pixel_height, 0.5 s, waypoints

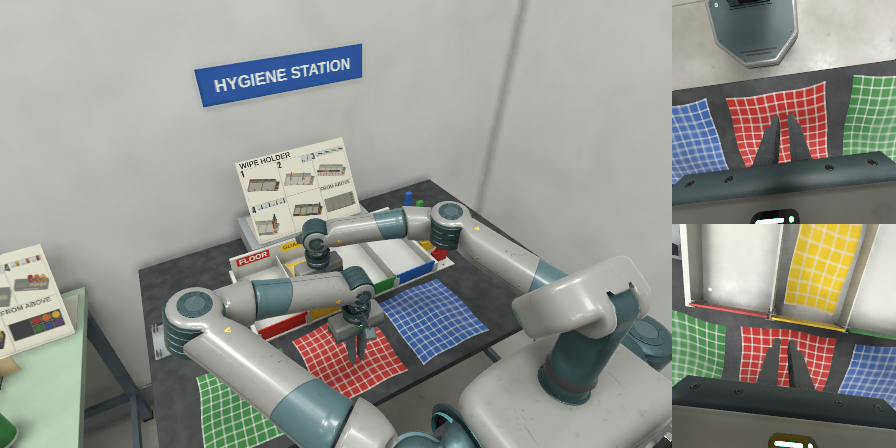R -75 877 781, 0 100 0, 89 0 46, 14. L 20 877 597, 0 100 0, -89 0 -46, 14. Base. Camera 982, -2 60 80, 100 4 0

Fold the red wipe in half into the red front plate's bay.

R325309077500500500523 L359362077500500500522 B500500500
